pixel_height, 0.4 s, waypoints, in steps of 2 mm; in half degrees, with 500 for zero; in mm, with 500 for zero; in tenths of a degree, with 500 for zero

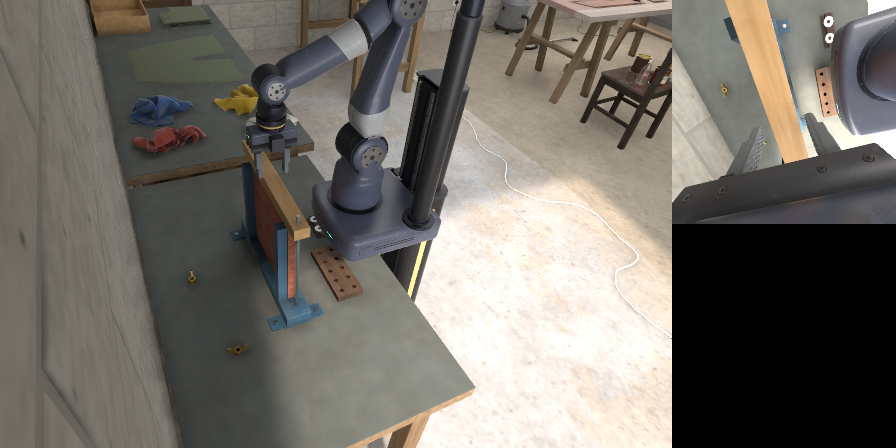R -111 661 930, -1 100 0, 90 0 44, 56. Base. Camera 1789, 5 67 75, 100 -7 0

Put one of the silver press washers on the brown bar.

R271164571500500500500 B500500500
